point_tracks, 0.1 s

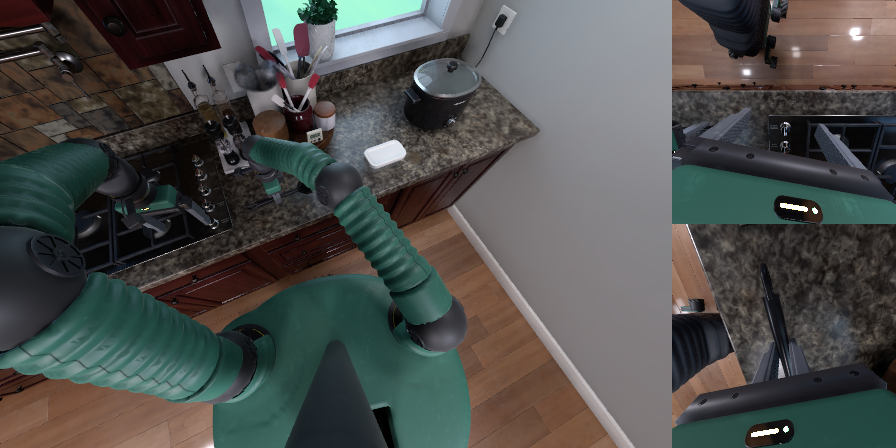R -223 -101 850, -2 40 92, -41 -84 36, 18. L -421 -2 617, 0 41 91, -98 17 -8, 110. Base. Head -11 66. Camera 1714, 0 -40 -92
0: (268.3, 178.1, 0.740)
1: (277.9, 200.6, 0.843)
2: (274.7, 192.5, 0.857)
10: (149.3, 200.6, 0.507)
11: (157.7, 226.3, 0.612)
12: (206.5, 218.2, 0.622)
base: (0.000, 0.000, 0.000)
head: (-0.189, 1.153)

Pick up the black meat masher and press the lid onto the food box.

0: (274.7, 168.6, 0.704)
1: (278.5, 190.9, 0.810)
2: (277.1, 186.2, 0.817)
10: (149.6, 201.0, 0.507)
11: (157.8, 226.6, 0.611)
12: (206.7, 218.5, 0.622)
